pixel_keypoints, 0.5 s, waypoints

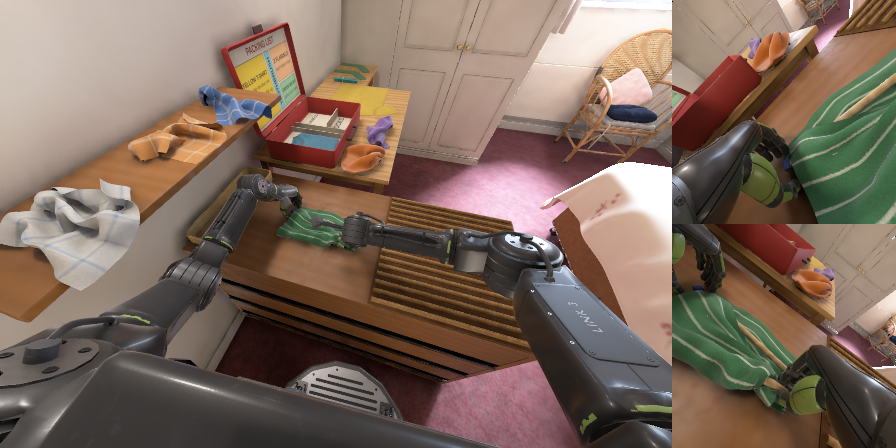R 42 55 732, -9 62 78, 25 -75 62, 0, tips 15 38 125, 22 51 126, 4 48 126, -12 47 122, -28 49 109. L -162 -54 834, 3 60 80, -53 69 -50, 42, tips 15 -18 124, 21 -75 125, 4 -75 125, -13 -76 121, -28 -78 109. Base. Head 12 50. Camera 1316, 0 -64 -77

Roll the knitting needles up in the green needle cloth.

R517489500t500511497i499492497m500497499r500500500l500500500 L449443503452484506460471499t500500500i500500500m500501500r500498500l500500500 B500500500 E499500
